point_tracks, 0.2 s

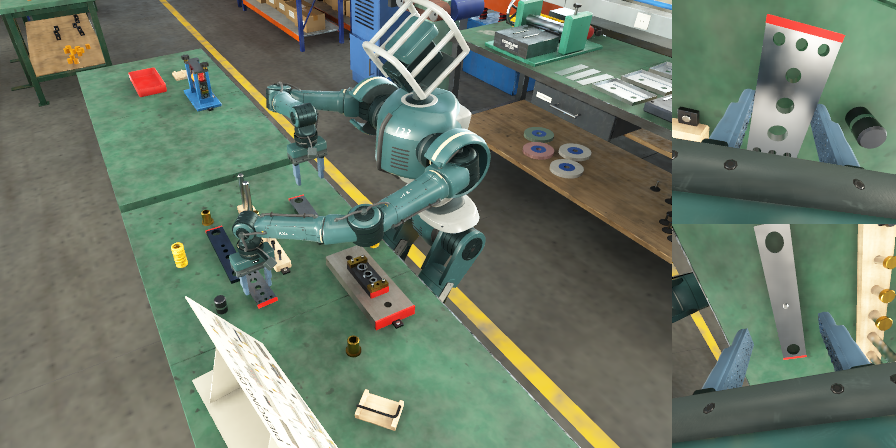R -81 -143 1625, 5 79 61, -89 32 -34, 66. L -217 169 1461, 4 79 61, -87 33 -38, 56. Base. Camera 1067, -4 -79 -61
0: (305.4, 141.9, 1.551)
1: (321.1, 172.5, 1.639)
2: (296.0, 180.5, 1.610)
10: (250.5, 251.3, 1.388)
11: (243.6, 289.5, 1.446)
12: (268.9, 279.2, 1.475)
base: (0.000, 0.000, 0.000)

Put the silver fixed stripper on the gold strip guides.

0: (305.6, 141.8, 1.552)
1: (321.3, 172.4, 1.639)
2: (296.1, 180.4, 1.610)
10: (257.0, 249.8, 1.385)
11: (251.5, 287.4, 1.445)
12: (273.4, 278.6, 1.470)
